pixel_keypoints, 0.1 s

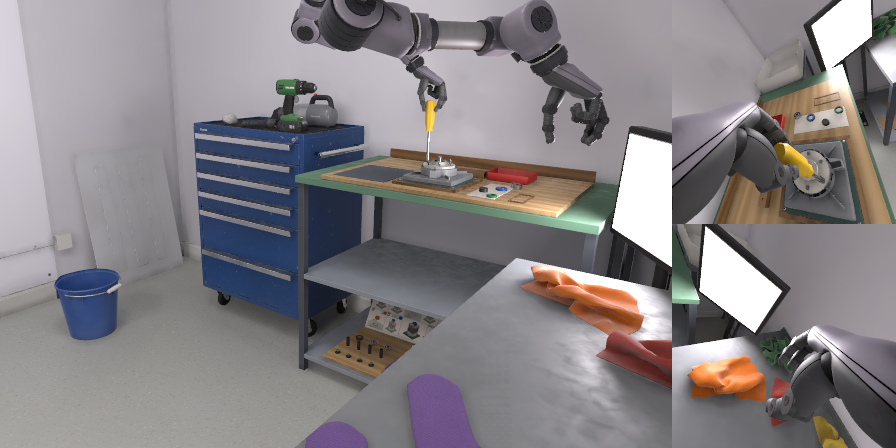R 441 -165 1005, -2 96 29, 100 2 -1, 53, tips 15 13 124, 24 81 125, 5 81 126, -11 40 66, -27 38 59. L 318 -388 1769, -2 97 25, -99 -5 12, 21, tips 16 -25 124, 22 -61 126, 5 -61 125, -12 -43 55, -28 -40 51. Base. Camera 1243, 1 -96 -29

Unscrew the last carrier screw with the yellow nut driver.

R740271500710368500751369499t501499500i500500500m500500500r500500500l500500500 L595268510589324512596324507t505462485i498521491m500520488r500500500l500500500 B500500500
